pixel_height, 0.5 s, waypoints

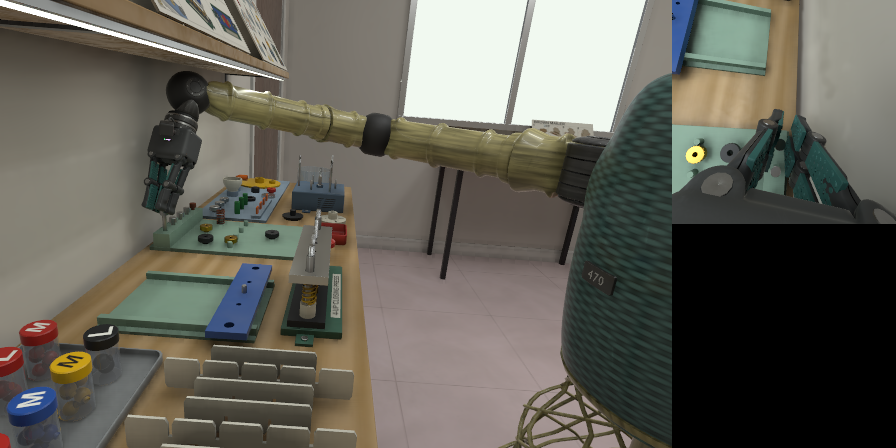R -323 219 754, -11 88 -47, -98 -1 22, 14. Base. Camera 315, 2 30 95, 100 -7 0

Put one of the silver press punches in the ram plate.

R239203120484489509493 B500500500
